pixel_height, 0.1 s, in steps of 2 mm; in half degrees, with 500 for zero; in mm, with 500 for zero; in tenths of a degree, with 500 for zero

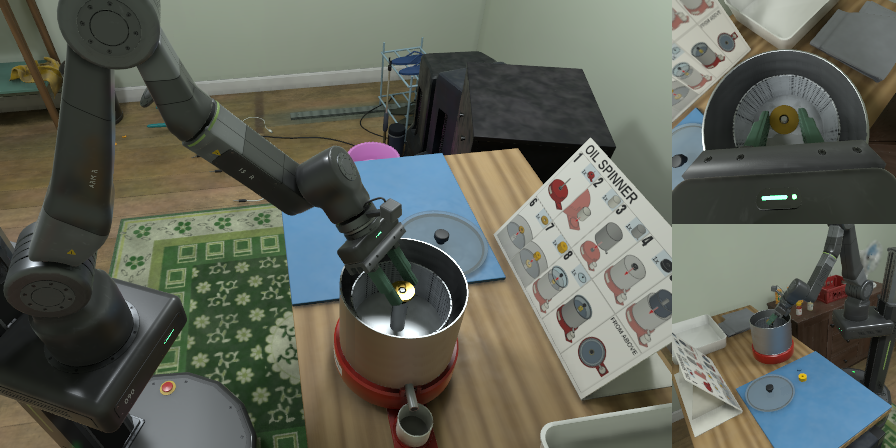R 105 655 521, 53 75 -39, -59 0 -81, 41. Base. Camera 1688, 0 70 72, 100 1 0

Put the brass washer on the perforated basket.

R401289514500500500490 B500500500
